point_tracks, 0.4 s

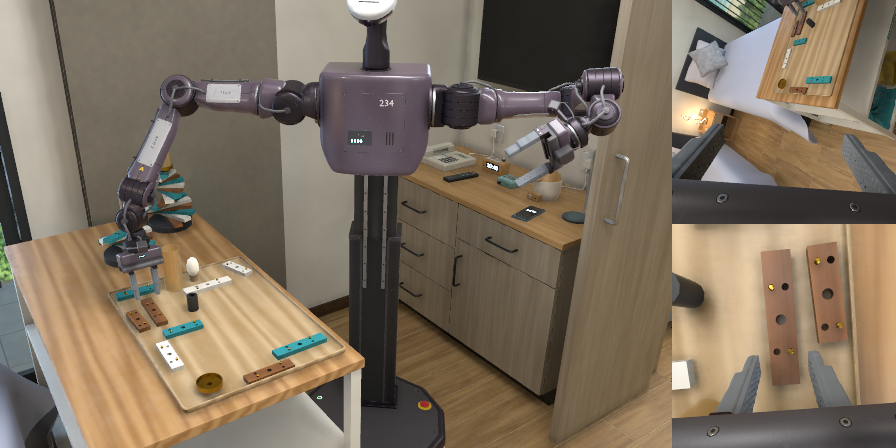R -514 187 1785, 14 97 21, -84 22 -49, 44. L 396 -125 1438, -86 50 12, 39 49 78, 110. Base. Camera 951, 0 -91 -41
0: (137.4, 249.2, 1.761)
1: (157.7, 288.4, 1.801)
2: (134.5, 294.8, 1.770)
10: (565.1, 137.7, 1.423)
11: (521.0, 182.0, 1.488)
12: (510.3, 149.0, 1.387)
base: (0.000, 0.000, 0.000)

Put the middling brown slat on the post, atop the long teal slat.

0: (139.0, 256.2, 1.770)
1: (159.1, 295.0, 1.810)
2: (136.0, 301.6, 1.779)
10: (565.4, 137.9, 1.423)
11: (521.3, 182.1, 1.488)
12: (510.7, 149.1, 1.387)
